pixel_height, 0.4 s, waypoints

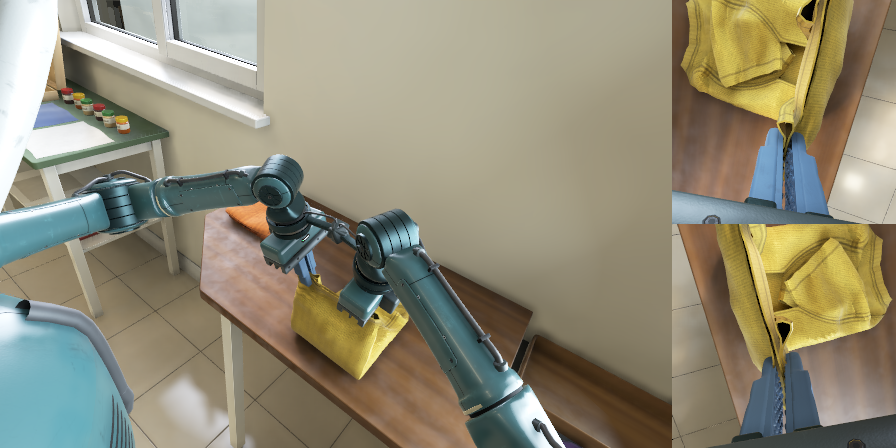R 103 462 429, 4 96 29, 57 -26 78, 5. L 6 460 503, 27 95 12, -57 26 -78, 4. Base. Camera 614, 7 56 83, 99 -12 0

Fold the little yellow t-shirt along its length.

R365309153498500501501 L309274154498500500501 B500500500
